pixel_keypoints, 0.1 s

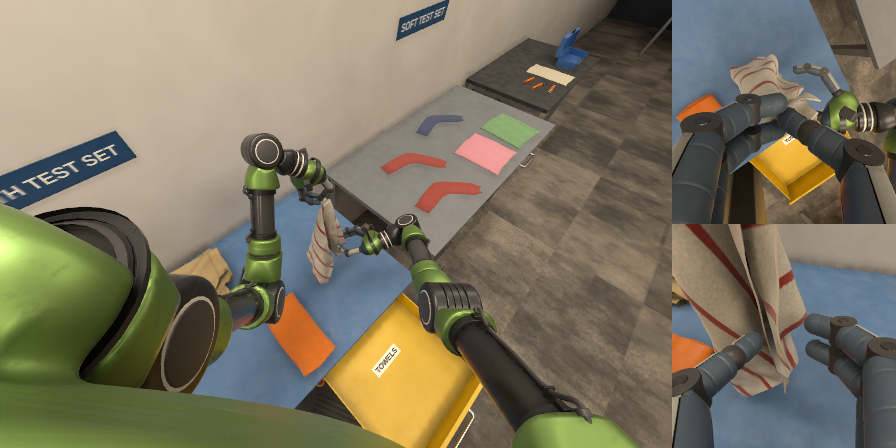R 24 58 915, -83 -4 55, 39 -76 53, 32, tips 0 -25 145, 12 24 147, -12 24 147. L -49 -75 734, 19 42 89, 98 -18 -12, 0, tips 0 4 142, 12 -6 144, -12 -5 144. Base. Head 20 55. Camera 1823, 0 -57 -82

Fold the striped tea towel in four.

R536527500504529503507516497t500505499i500496499m500496499 L470423500t500479486i500517491m500516491 B500500500
